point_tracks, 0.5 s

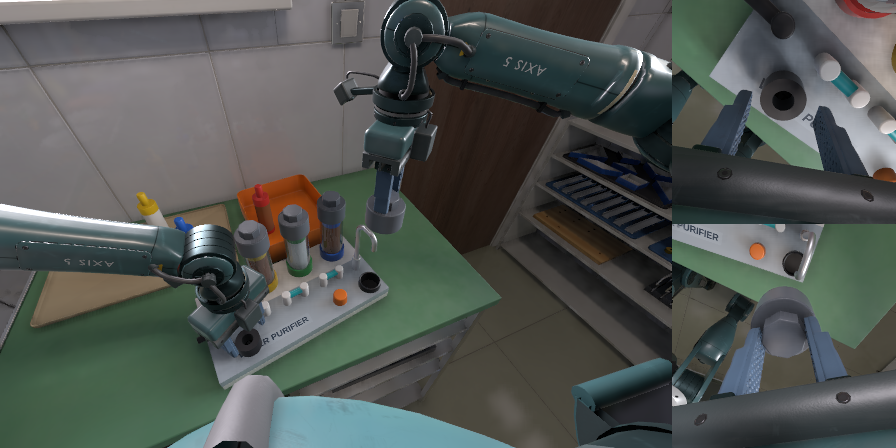R 77 -42 427, 0 73 68, 46 -60 65, 37. L -158 191 496, 0 73 69, 51 -59 62, 56. Base. Camera 1360, 0 -73 -68
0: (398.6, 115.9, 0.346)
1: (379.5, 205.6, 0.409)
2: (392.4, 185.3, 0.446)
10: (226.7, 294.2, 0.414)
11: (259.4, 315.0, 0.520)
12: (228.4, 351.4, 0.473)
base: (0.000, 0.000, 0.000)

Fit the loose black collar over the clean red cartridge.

0: (398.5, 115.5, 0.345)
1: (380.6, 203.5, 0.412)
2: (391.2, 186.7, 0.442)
10: (229.7, 302.0, 0.429)
11: (261.2, 320.8, 0.535)
12: (231.2, 356.7, 0.487)
